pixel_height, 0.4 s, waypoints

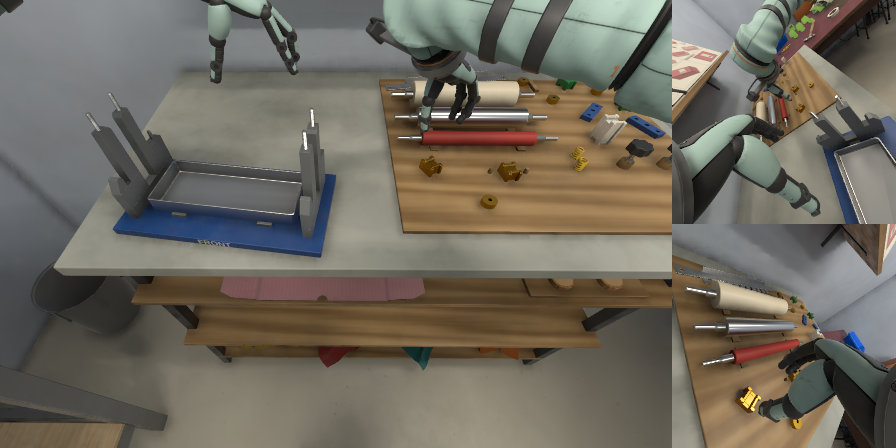R 168 285 435, 0 100 0, 89 0 47, 49, tips 12 9 105, 18 69 106, 3 72 106. L -105 191 404, 0 100 0, -96 0 -27, 81, tips 13 10 103, 18 -89 104, 3 -89 105. Base. Head 0 34. Camera 396, 0 79 62, 100 0 0

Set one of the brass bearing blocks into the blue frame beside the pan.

R432149052500500500491t500506500i500495500m500493500 L254069204 B500500500
